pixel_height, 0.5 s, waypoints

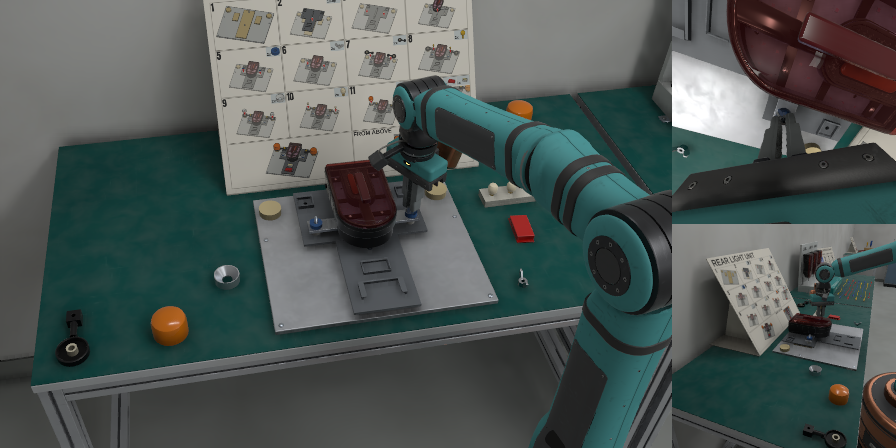R 153 963 1093, 0 100 0, -68 0 73, 8. Base. Camera 1035, 1 68 73, 100 -1 0

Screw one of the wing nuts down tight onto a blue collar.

R411201073500528500499 B500500500
